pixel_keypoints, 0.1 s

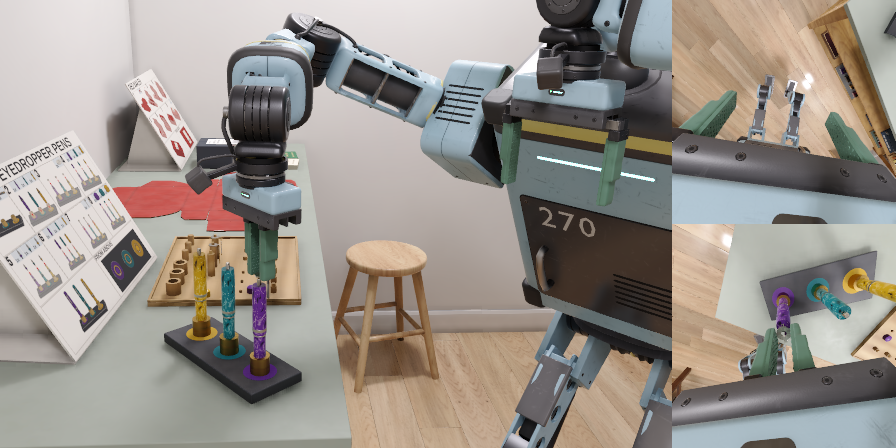R -101 59 909, -3 94 33, -68 -26 68, 17. L 254 -48 784, -2 95 32, -71 -24 66, 110. Base. Camera 526, 2 -95 -32

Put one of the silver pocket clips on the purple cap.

R422437500430571500416561497 L730281500 B500500500
